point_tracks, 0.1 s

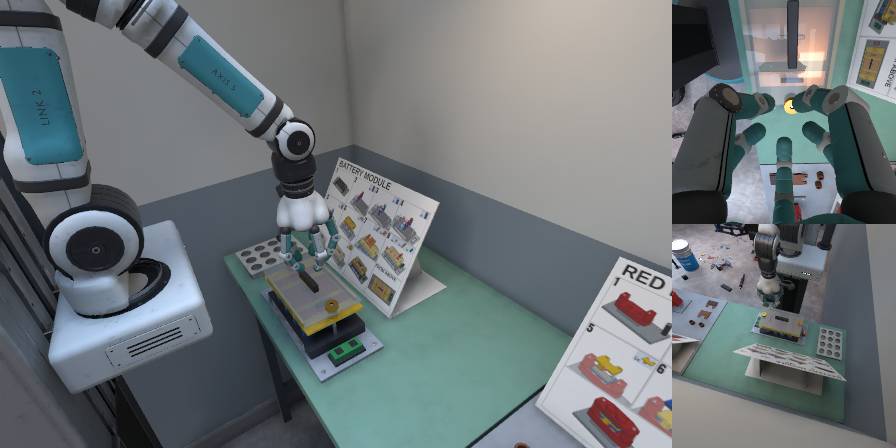R -52 69 765, 10 86 50, 90 13 -41, 40, tips 0 -28 146, 26 -9 146, 17 22 147, -17 23 147, -28 -8 147. Base. Camera 656, -10 -87 -49
0: (300.5, 204.8, 0.706)
1: (296.5, 254.5, 0.777)
2: (322.5, 259.3, 0.753)
3: (0.000, -0.028, 0.146)
4: (0.026, -0.009, 0.146)
5: (0.017, 0.022, 0.147)
6: (-0.017, 0.023, 0.147)
7: (-0.028, -0.008, 0.147)
base: (0.000, 0.000, 0.000)

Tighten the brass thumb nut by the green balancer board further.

0: (293.1, 192.3, 0.704)
1: (289.2, 243.1, 0.776)
2: (315.3, 247.8, 0.751)
3: (0.000, -0.029, 0.146)
5: (0.017, 0.023, 0.147)
6: (-0.017, 0.024, 0.147)
7: (-0.027, -0.008, 0.147)
